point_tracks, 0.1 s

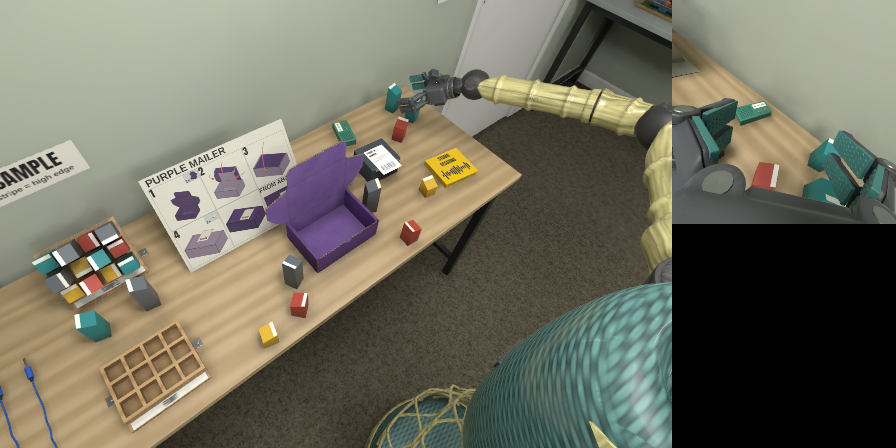R 232 -434 1330, -80 -7 59, 42 -77 48, 112. Base. Camera 1053, 4 -56 -83
0: (438.8, 88.7, 1.259)
1: (397.7, 105.8, 1.299)
2: (411.0, 81.6, 1.362)
base: (0.000, 0.000, 0.000)

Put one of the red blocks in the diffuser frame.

0: (441.3, 86.2, 1.260)
1: (400.3, 103.7, 1.300)
2: (413.3, 80.3, 1.365)
